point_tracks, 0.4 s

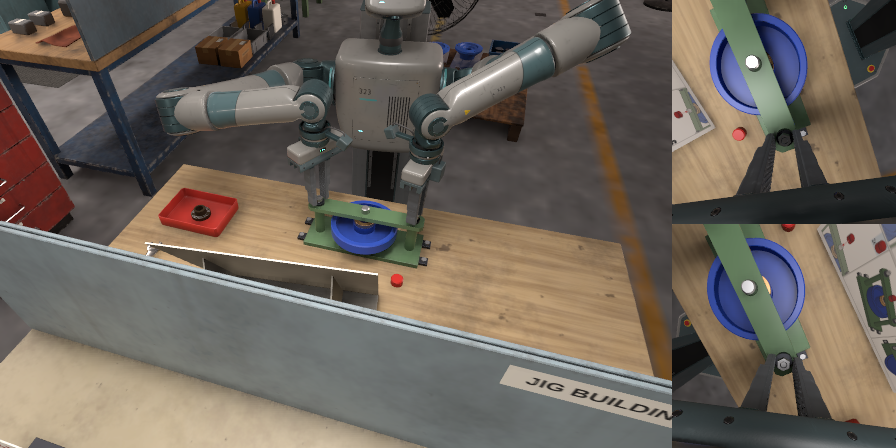R -44 -69 1046, 1 71 70, -75 47 -47, 27. L 187 -23 995, 1 71 70, 50 -61 62, 27. Base. Camera 813, -1 -71 -70
0: (315.4, 155.7, 0.962)
1: (324.6, 191.3, 1.057)
2: (310.1, 199.6, 1.035)
10: (420.5, 172.8, 0.911)
11: (417.4, 207.4, 1.009)
12: (409.9, 219.2, 0.980)
base: (0.000, 0.000, 0.000)

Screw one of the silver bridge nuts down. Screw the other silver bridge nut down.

0: (315.1, 155.6, 0.962)
1: (320.1, 193.3, 1.051)
2: (314.5, 197.3, 1.041)
10: (420.5, 172.8, 0.910)
11: (415.0, 210.5, 1.001)
12: (412.6, 215.8, 0.988)
